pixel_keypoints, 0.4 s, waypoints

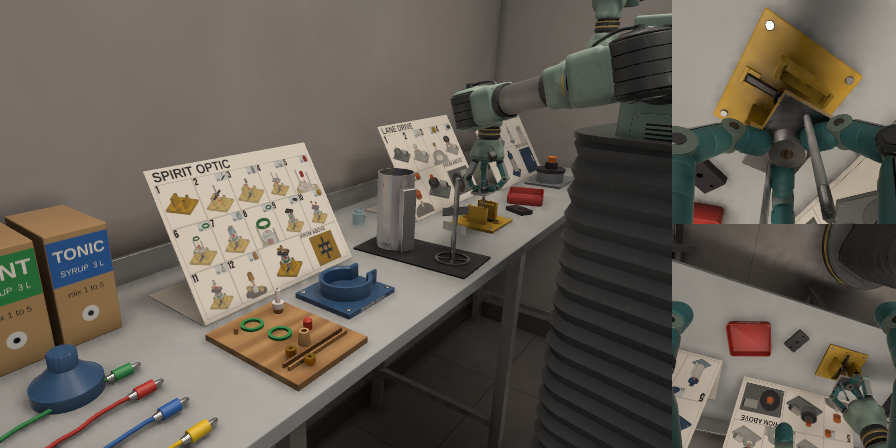R 739 -382 1403, 0 95 31, -79 19 -58, 142, tips 0 -82 147, 71 41 147, -71 41 147. L 423 -95 1418, 1 95 32, -93 12 -35, 23, tips 0 22 132, 15 -10 132, -16 -10 132. Base. Camera 458, -1 -95 -32

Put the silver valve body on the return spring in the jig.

R765231500772296500744299500 L651390497643453499651452495t500494497i493504496m508506494 B500500500
